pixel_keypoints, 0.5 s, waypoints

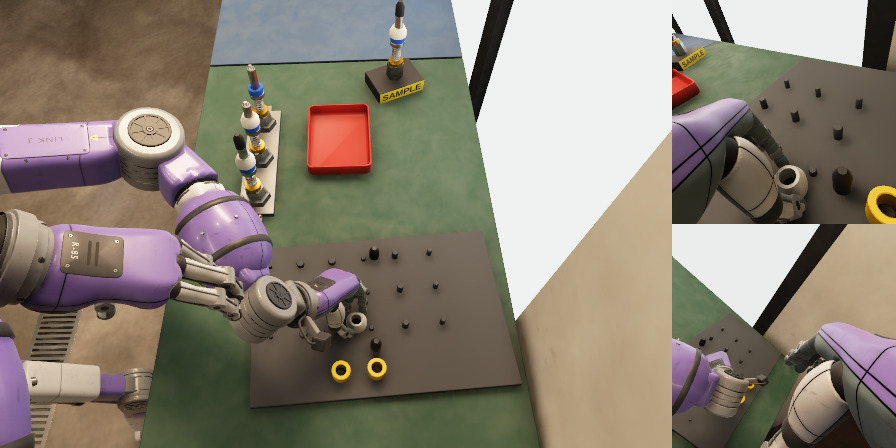R -159 70 460, 4 51 86, 98 -18 6, 96, tips 15 -12 123, 21 106 124, 4 106 125, -13 107 122. L 33 157 811, 33 62 71, -50 75 -43, 18, tips 16 -22 124, 16 -67 125, 6 -44 71, -10 -41 63. Base. Camera 806, -4 -51 -86

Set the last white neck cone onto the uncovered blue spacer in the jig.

R277516500 L493574481515642487522625479t500493499i500505499m500500495r500499496 B500500500
